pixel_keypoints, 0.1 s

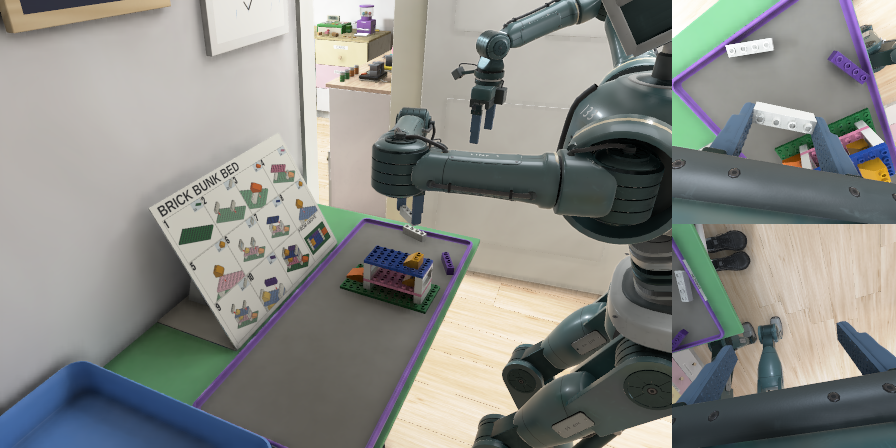R 367 -233 1319, 1 87 49, 50 -43 75, 110. L 165 -28 1186, 2 87 49, 35 45 -82, 62. Base. Camera 675, -1 -87 -49

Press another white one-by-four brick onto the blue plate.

R650289500 L577409476580495478569473475 B500500500
